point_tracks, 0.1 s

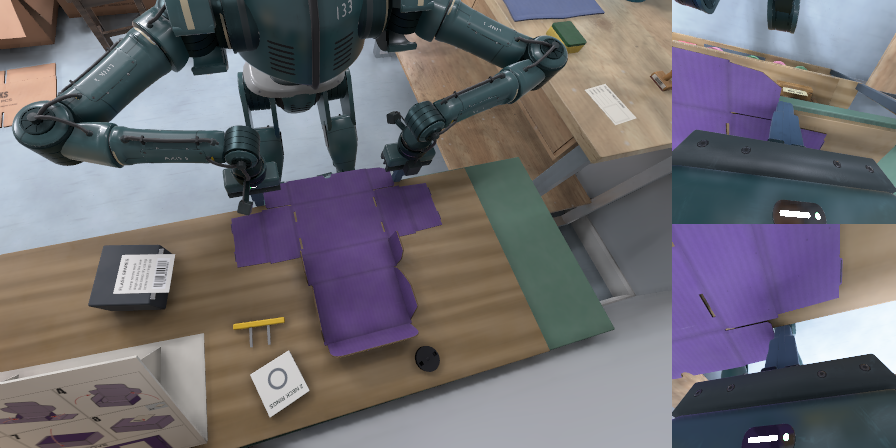R -187 -57 745, -9 39 92, -97 18 -17, 0. L 159 -124 802, -8 38 92, 97 -19 16, 0. Base. Camera 1463, 8 -38 -92
0: (249.6, 172.9, 0.635)
1: (262.1, 198.7, 0.747)
2: (253.8, 200.1, 0.744)
10: (409.9, 147.7, 0.691)
11: (399.5, 174.8, 0.803)
12: (392.3, 176.0, 0.800)
base: (0.000, 0.000, 0.000)

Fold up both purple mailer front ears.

0: (251.3, 170.8, 0.628)
1: (264.4, 196.7, 0.740)
2: (256.0, 198.2, 0.737)
10: (411.3, 144.4, 0.679)
11: (400.3, 172.5, 0.791)
12: (393.0, 173.7, 0.788)
base: (0.000, 0.000, 0.001)
